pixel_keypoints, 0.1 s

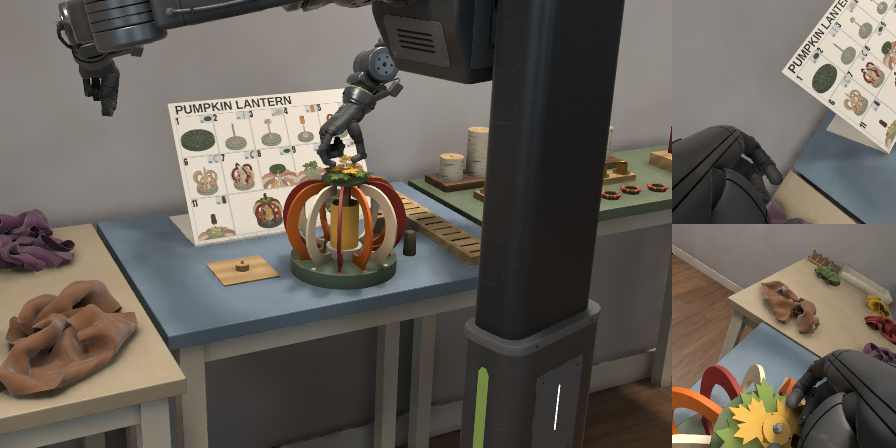R 15 -106 1634, 12 98 15, -89 17 -42, 19, tips 13 18 90, 14 62 92, 5 36 62, -8 34 55, -18 33 50. L -392 -191 1541, -1 94 35, 10 35 -93, 19, tips 14 -17 91, 14 -61 92, 5 -36 62, -8 -33 56, -18 -33 50. Base. Camera 1472, 1 -94 -35

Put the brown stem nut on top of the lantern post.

R499295494518391495497395494t500499501i500500500m500500500l500501500 L270232500t499500500i500500500m500499500r500500500l500500500
